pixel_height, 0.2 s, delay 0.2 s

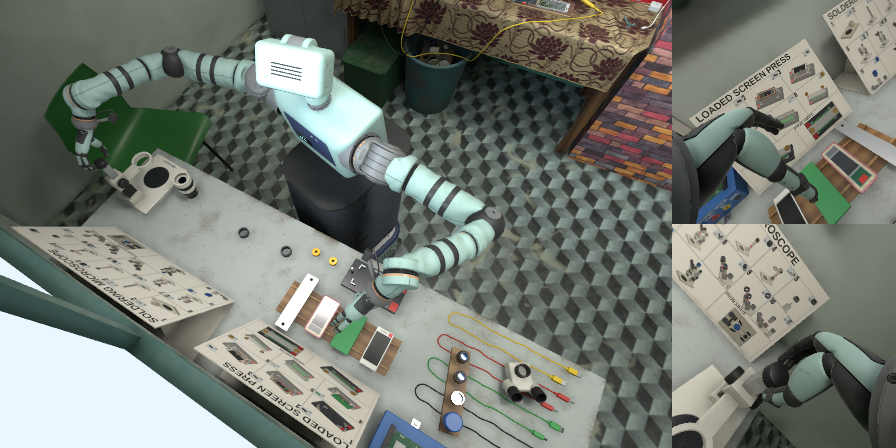R -788 921 723, -1 100 1, -44 0 -90, 40, tips 12 13 105, 17 66 106, 3 66 105. L -21 930 244, -25 95 19, 65 2 76, 81, tips 13 10 103, 18 -89 104, 3 -90 105. Base. Camera 1159, -5 89 46, 100 5 0

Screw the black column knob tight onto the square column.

R098161238500419499501t500500500i500500500m500500500 L347309229500500500500 B500500500
